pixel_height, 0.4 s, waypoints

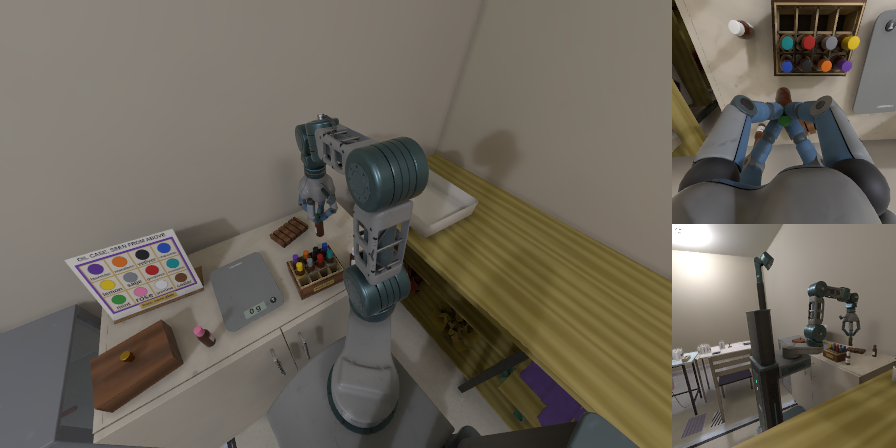R -57 521 557, 0 100 1, -96 -1 30, 12, tips 0 -15 156, 15 0 157, 0 16 157, -15 0 157. Base. Camera 710, 0 71 70, 100 0 0

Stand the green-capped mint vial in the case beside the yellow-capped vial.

R307230217499500500488t500524484i463500471m500462471r537500471 B500500500
